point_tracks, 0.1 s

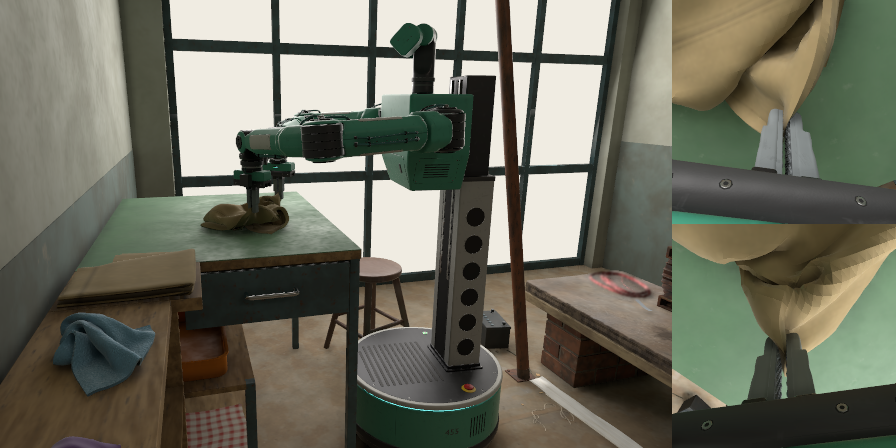R -206 -102 1783, 0 97 25, -96 -8 29, 6. L -259 -48 1544, -1 97 25, 90 12 -42, 4. Base. Camera 1225, 1 -97 -25
0: (277.2, 161.5, 1.753)
1: (281.4, 194.9, 1.779)
2: (274.8, 194.5, 1.787)
10: (251.1, 169.6, 1.514)
11: (255.6, 208.2, 1.539)
12: (249.2, 207.4, 1.549)
base: (0.000, 0.000, 0.000)

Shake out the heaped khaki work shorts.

0: (274.9, 149.8, 1.756)
1: (279.3, 183.2, 1.783)
2: (272.3, 182.9, 1.789)
10: (254.6, 156.2, 1.505)
11: (259.8, 195.1, 1.531)
12: (252.5, 194.5, 1.540)
